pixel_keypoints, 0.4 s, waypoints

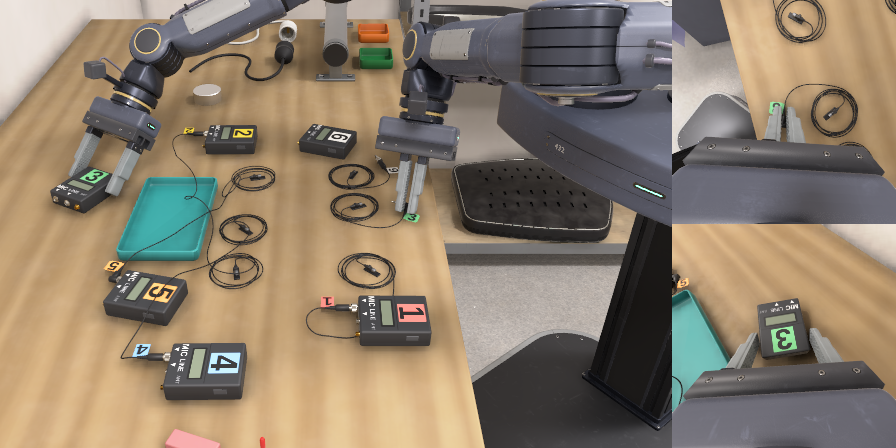R -371 -69 1077, -40 91 -10, -84 -32 45, 73. L 104 -29 1023, -15 98 15, -94 -19 27, 7. Camera 586, 0 -81 -58

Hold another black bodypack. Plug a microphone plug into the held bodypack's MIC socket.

R293327500283445498237418500 L582345501562466499575470501
